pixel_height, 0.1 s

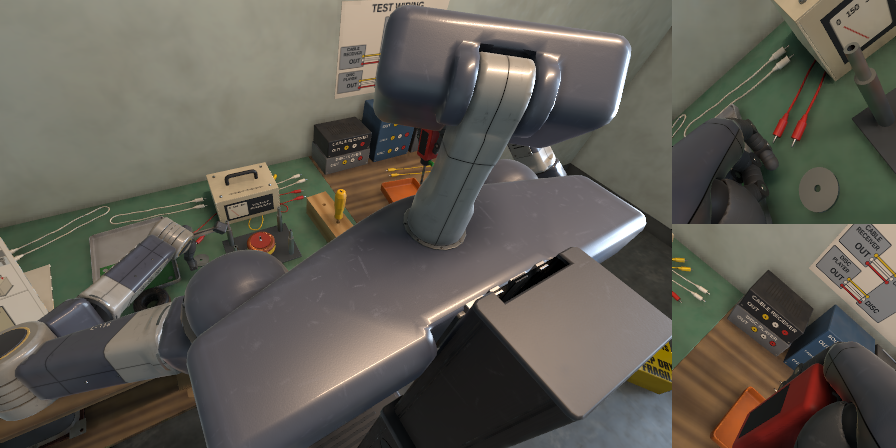R 278 468 742, 0 100 0, -49 0 87, 36, tips 16 13 124, 20 65 127, 4 64 126, -13 54 121, -28 56 109. L -335 745 543, 0 100 0, 44 0 -90, 33, tips 16 -14 109, 15 -80 109, 6 -43 74, -10 -40 66, -21 -39 59. Base. Camera 789, 6 73 68, 100 -8 0

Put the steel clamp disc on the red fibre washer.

R427141322500500500485t502536490i499478492m502487494r500500500 L196256023500500500501t500500499i500500500m500499500r500500500l500500500 B500500500
